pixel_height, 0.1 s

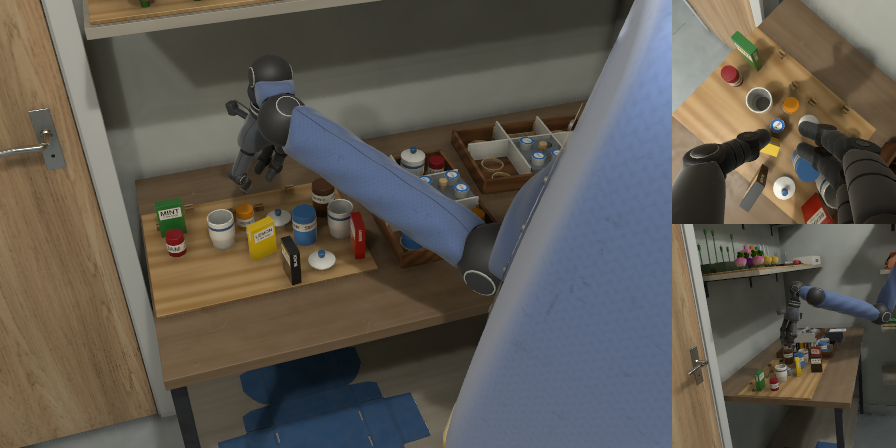R -180 840 1198, -20 96 19, 59 -4 81, 34, tips 0 -29 177, 15 28 178, -15 28 178. Base. Camera 1021, -1 63 78, 100 2 0

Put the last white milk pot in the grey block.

R248188151494501494501t500500500i500500500m500500500 B500500500
